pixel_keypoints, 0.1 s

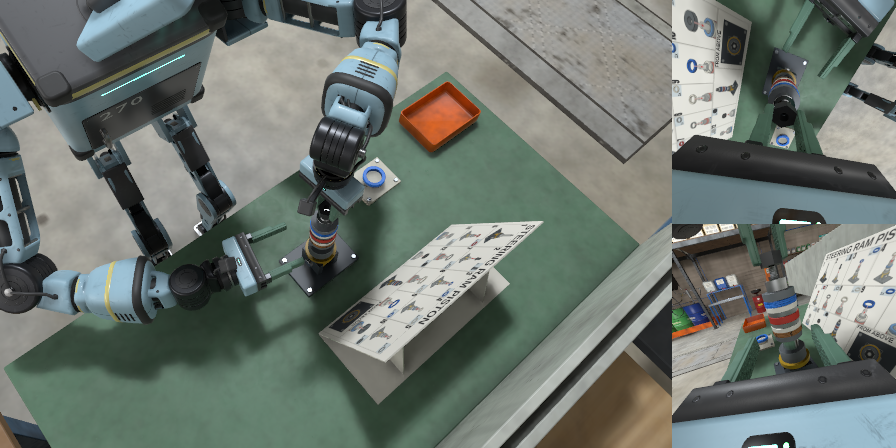R -94 43 1120, 89 -38 26, 46 82 -35, 73. L -17 -30 1045, -9 45 89, -73 -64 25, 29. Camera 1989, 8 -44 -90

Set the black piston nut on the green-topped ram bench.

R397566500 L497403492488450490495461496
